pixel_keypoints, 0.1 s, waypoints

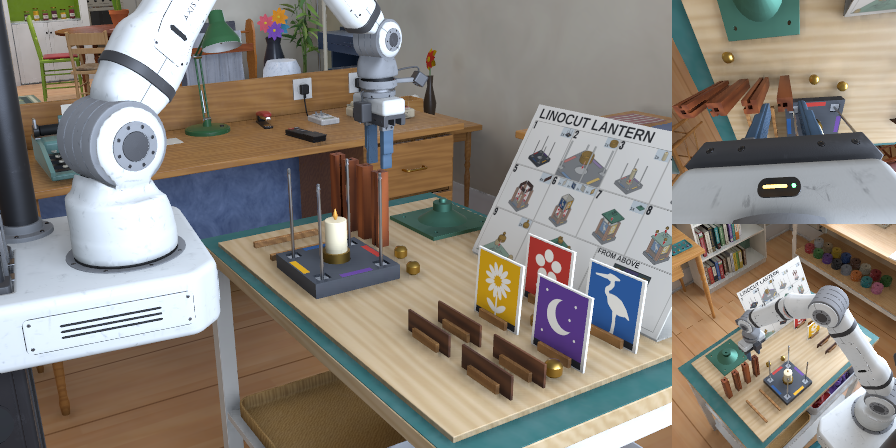R 81 -122 1453, 3 94 33, 49 28 -83, 39. Base. Camera 1368, -3 -94 -33

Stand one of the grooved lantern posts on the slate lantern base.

R541348512534435511550445511 B500500500
